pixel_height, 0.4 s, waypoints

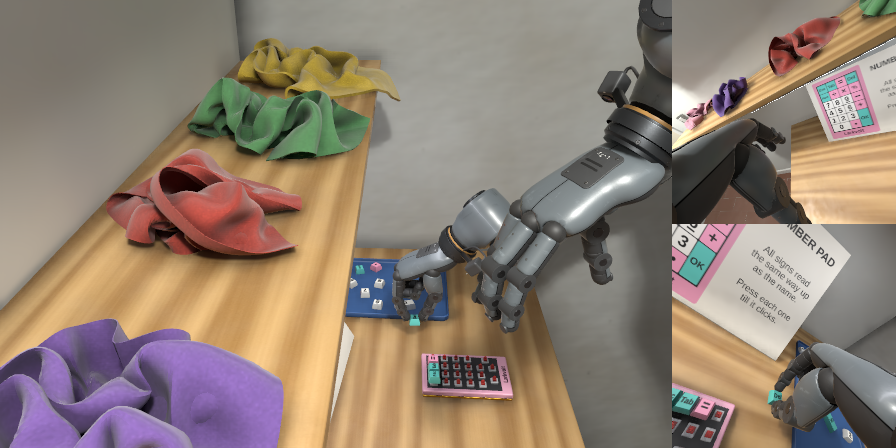R 116 649 896, -2 100 1, -95 -2 32, 3, tips 16 32 123, 25 60 125, 6 44 72, -13 40 65. L 181 322 482, 0 100 0, 95 0 32, 96, tips 17 13 122, 29 -106 123, 6 -107 125, -18 -107 121. Camera 715, -1 47 88, 100 3 0

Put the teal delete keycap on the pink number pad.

R431334061499504499497t500501500i500498499m500500500r500500501 L545283393500500500500
